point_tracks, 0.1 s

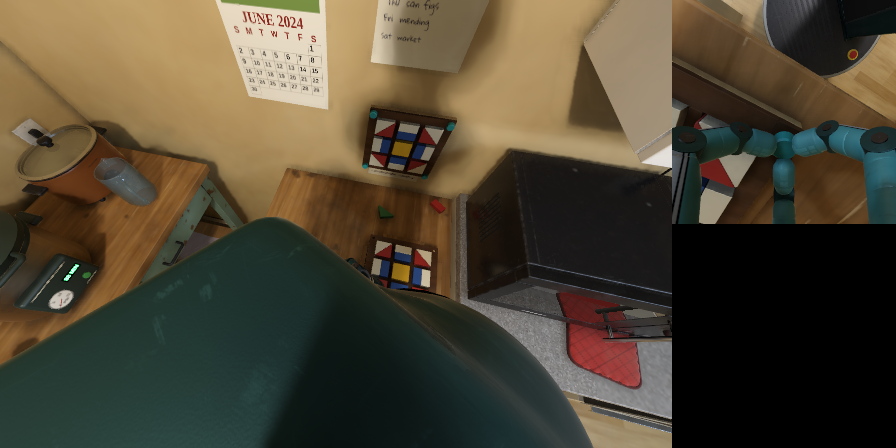R 92 244 791, 0 46 89, -97 -21 11, 16, tips 0 -16 136, 14 8 136, -14 8 137. Base. Head 54 62. Camera 846, 0 -46 -89
0: (366.5, 287.8, 0.685)
1: (367.5, 296.9, 0.789)
2: (357.0, 294.3, 0.793)
3: (0.000, -0.016, 0.136)
4: (0.014, 0.008, 0.136)
5: (-0.014, 0.008, 0.137)
base: (0.000, 0.000, 0.000)
head: (0.937, 1.089)

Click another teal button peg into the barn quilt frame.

0: (366.5, 287.9, 0.687)
1: (365.3, 296.5, 0.792)
2: (359.1, 295.0, 0.794)
3: (0.000, -0.003, 0.127)
4: (-0.006, -0.002, 0.120)
5: (0.006, -0.001, 0.121)
